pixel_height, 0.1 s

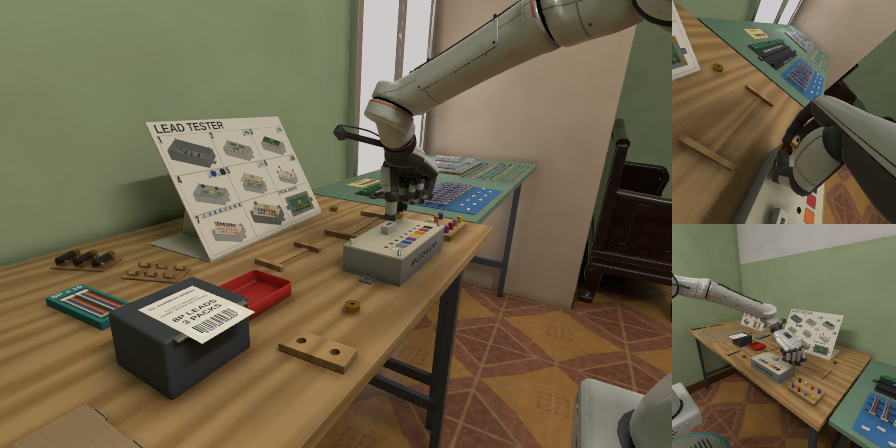R 147 264 868, 1 100 4, 46 -4 89, 6, tips 23 48 154, 25 85 156, 9 65 89, -14 61 79, -31 59 72. Base. Camera 317, 1 31 95, 100 -2 0

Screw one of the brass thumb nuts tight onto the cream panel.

R397219052500506500494t504517492i503484492m500500500r500500500l501500500
